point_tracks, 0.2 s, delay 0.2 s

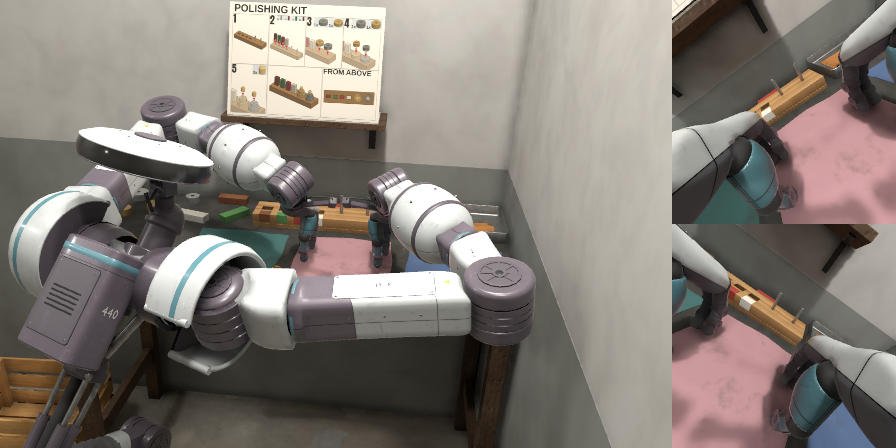R 109 76 1617, -3 91 42, 12 -41 90, 46, tips 21 25 153, 30 91 155, 5 91 155. L -77 63 1638, -3 90 43, -11 42 -90, 46, tips 21 -25 153, 30 -91 154, 6 -91 154. Base. Camera 1582, 3 -90 -43
0: (380.2, 209.9, 1.567)
1: (376.7, 258.8, 1.587)
2: (378.2, 247.1, 1.647)
3: (0.021, 0.025, 0.153)
4: (0.030, 0.091, 0.155)
5: (0.005, 0.091, 0.155)
10: (306.1, 205.0, 1.587)
11: (303.5, 253.3, 1.608)
12: (307.4, 241.6, 1.668)
13: (0.021, -0.025, 0.153)
14: (0.030, -0.091, 0.154)
15: (0.006, -0.091, 0.154)
base: (0.000, 0.000, 0.000)

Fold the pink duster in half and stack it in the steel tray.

0: (379.8, 211.8, 1.569)
1: (376.4, 260.5, 1.590)
2: (378.0, 248.5, 1.649)
3: (0.022, 0.025, 0.153)
10: (306.0, 206.5, 1.589)
11: (303.5, 254.7, 1.610)
12: (307.4, 243.1, 1.670)
13: (0.021, -0.024, 0.153)
